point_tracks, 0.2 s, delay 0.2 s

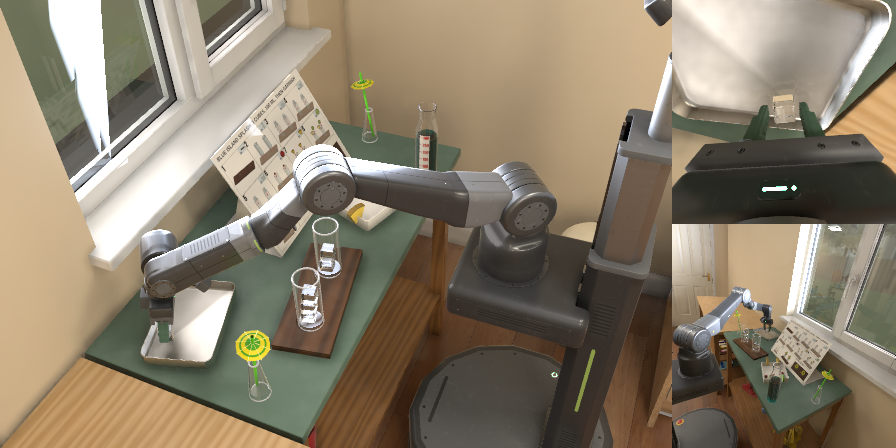R -373 227 1553, -11 75 65, 12 66 -74, 43. Base. Camera 1220, -6 -74 -67
0: (161.2, 288.8, 1.475)
1: (164.8, 316.0, 1.577)
2: (163.2, 338.3, 1.530)
base: (0.000, 0.000, 0.000)

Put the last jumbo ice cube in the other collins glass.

0: (161.6, 289.4, 1.476)
1: (164.7, 316.9, 1.576)
2: (163.2, 338.2, 1.531)
